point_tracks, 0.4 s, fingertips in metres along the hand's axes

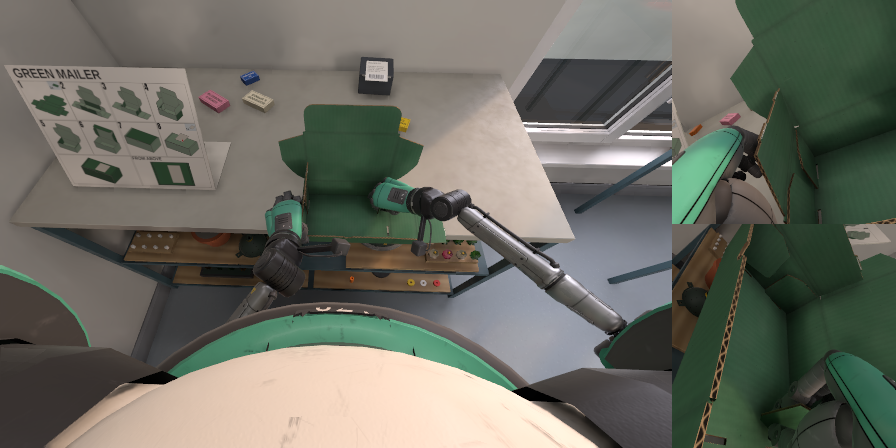R 119 -47 690, -3 9 100, -92 -39 1, 0, tips 15 38 122, 21 49 125, 5 49 123, -12 50 121, -27 52 108. L -82 -7 601, 8 11 99, 23 97 -12, 77, tips 15 -2 125, 18 -92 126, 4 -95 126, -13 -94 122, -27 -92 108. Base. Head 2 60. Camera 1385, 0 -47 -88
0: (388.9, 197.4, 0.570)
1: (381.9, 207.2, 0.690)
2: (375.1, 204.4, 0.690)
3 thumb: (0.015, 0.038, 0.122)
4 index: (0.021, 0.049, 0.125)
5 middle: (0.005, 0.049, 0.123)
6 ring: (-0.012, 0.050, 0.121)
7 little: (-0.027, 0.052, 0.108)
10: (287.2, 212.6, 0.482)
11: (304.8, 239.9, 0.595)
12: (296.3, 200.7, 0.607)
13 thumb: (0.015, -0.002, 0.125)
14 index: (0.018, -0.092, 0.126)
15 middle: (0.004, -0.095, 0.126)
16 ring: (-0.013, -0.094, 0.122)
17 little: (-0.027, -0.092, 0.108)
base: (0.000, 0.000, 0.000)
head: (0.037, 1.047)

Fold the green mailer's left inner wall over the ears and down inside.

0: (388.0, 202.3, 0.588)
1: (381.5, 212.2, 0.707)
2: (374.9, 209.4, 0.708)
3 thumb: (0.021, 0.076, 0.100)
4 index: (0.018, 0.022, 0.110)
5 middle: (0.005, 0.041, 0.119)
6 ring: (-0.012, 0.045, 0.119)
7 little: (-0.028, 0.052, 0.109)
10: (305.4, 204.3, 0.489)
11: (313.0, 222.5, 0.605)
12: (313.7, 212.1, 0.609)
13 thumb: (0.018, -0.053, 0.114)
14 index: (0.020, -0.062, 0.123)
15 middle: (0.004, -0.073, 0.123)
16 ring: (-0.013, -0.086, 0.122)
17 little: (-0.028, -0.088, 0.109)
head: (0.036, 1.045)
